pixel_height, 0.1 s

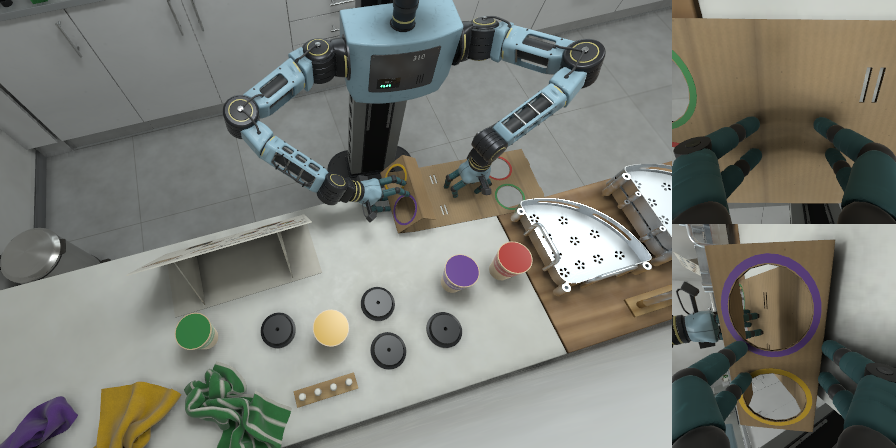R 160 1038 560, 83 52 18, -51 85 -10, 72, tips 19 -43 129, 19 45 129, -19 44 129, -19 -43 129. L 382 1072 606, 0 100 0, -98 0 -20, 52, tips 18 36 129, 19 -31 129, -19 -31 128, -19 53 130. Base. Camera 1087, -1 91 41, 100 2 0

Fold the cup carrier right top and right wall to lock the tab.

R400193057498500509499t500499500i500499500m500498500r500500500 L464188005501500497484t500497500i500503500m500503500r500482502 B500500500
